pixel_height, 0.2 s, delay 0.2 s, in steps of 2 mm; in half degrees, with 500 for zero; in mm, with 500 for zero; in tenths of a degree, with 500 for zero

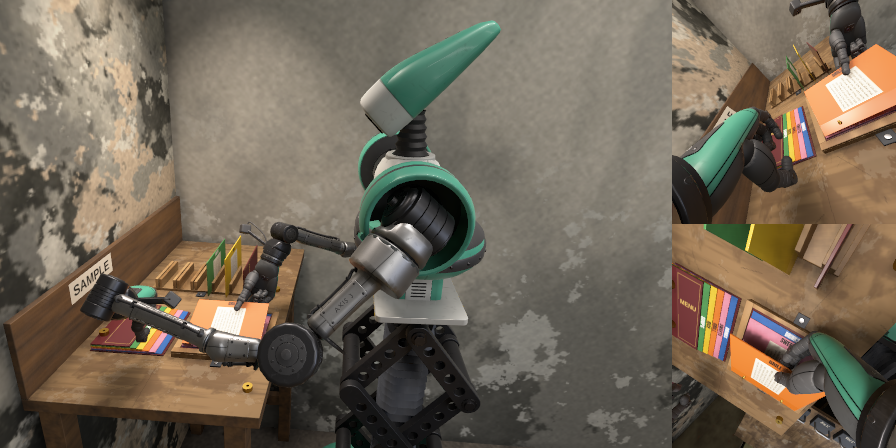R -205 578 926, -35 33 -88, -12 91 39, 0, tips 16 42 125, 22 55 125, 8 52 125, -10 43 56, -22 42 50. L -366 551 788, -3 96 26, 11 26 -96, 17, tips 17 -25 106, 17 -70 108, 6 -43 75, -10 -40 66, -21 -39 60. Base. Camera 1500, 2 35 94, 100 -6 0

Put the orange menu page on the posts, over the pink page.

R238309458500500500500t499528487i498486494m497488493r500499500l501500500 L148326475500500500501t500500500i500499500m500500500r500500500l500500500 B500500500
